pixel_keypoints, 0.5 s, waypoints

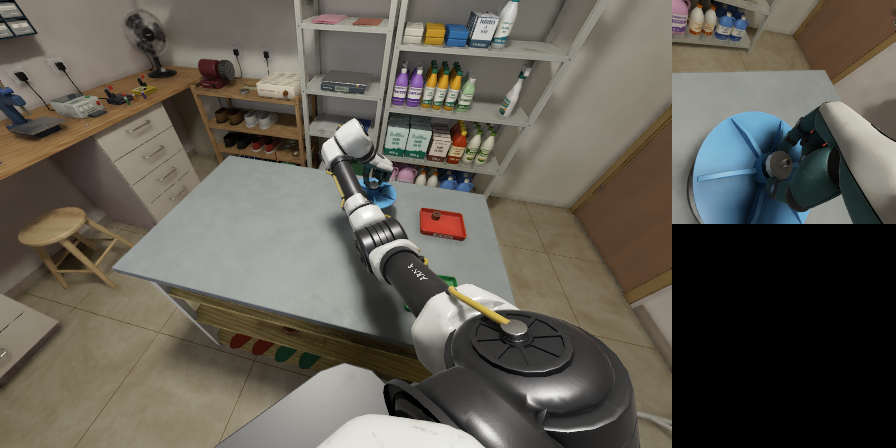R 130 -137 811, -1 69 73, 90 -30 30, 18, tips 14 24 124, 16 69 125, 7 44 63, -10 42 57, -22 42 52. Base. Head -33 45. Camera 1460, 2 -69 -73

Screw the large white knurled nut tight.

R542391500537445486538432513t501497500i499503500m500499510r500498508l501498506 B500500500
